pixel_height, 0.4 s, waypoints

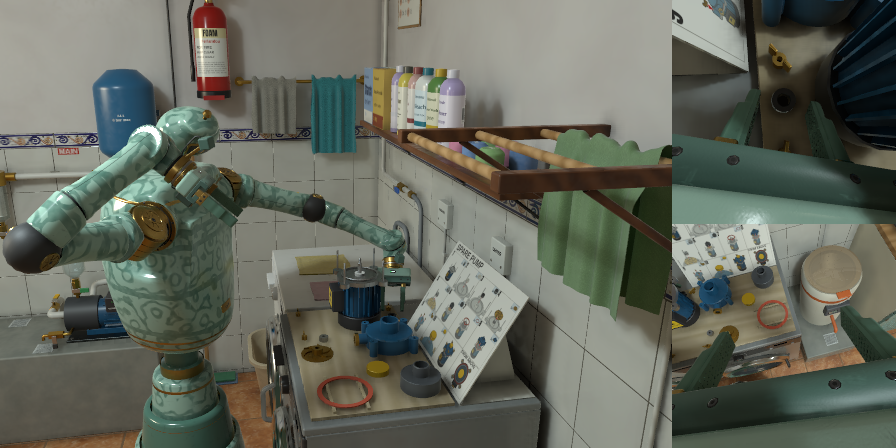R -213 320 1148, 74 67 -1, 7 -10 -99, 110. L 171 754 1640, -5 79 -61, -100 0 9, 48. Base. Camera 797, 0 28 96, 100 0 0

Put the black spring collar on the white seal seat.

R232214477 L391312030500500500500 B500500500
